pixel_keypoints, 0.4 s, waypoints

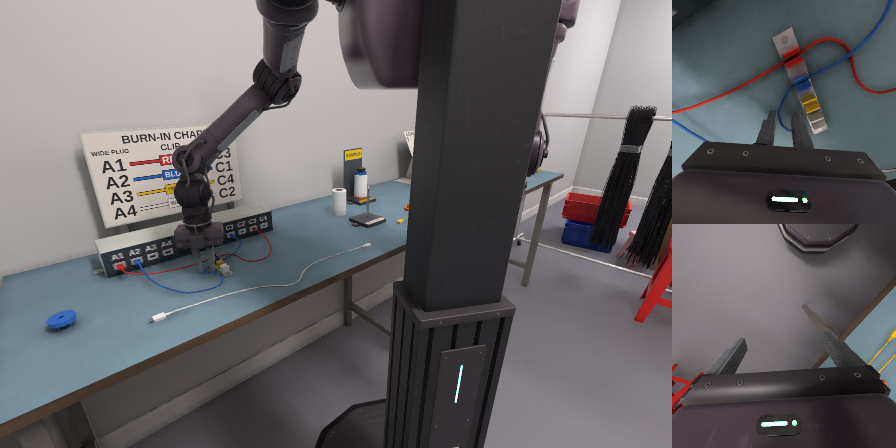R 514 -61 1054, 1 93 37, -97 -8 21, 110. L -348 117 883, 1 93 37, 98 -7 17, 21. Base. Camera 1230, -1 -93 -37

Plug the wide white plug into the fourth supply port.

R665415500 L359490490374551489358554489 B500500500
